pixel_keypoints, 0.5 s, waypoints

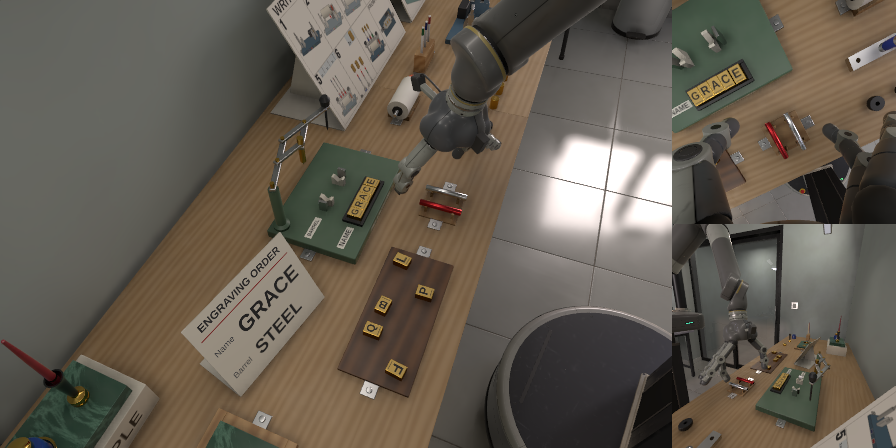R 179 -107 909, -9 45 89, 81 -49 33, 114, tips 0 -73 176, 30 125 157, 0 64 178, -30 125 157. Camera 1597, -6 -62 -78

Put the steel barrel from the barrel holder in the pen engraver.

R639356506597441501622393504t500516500i500500500m500477500r500500500
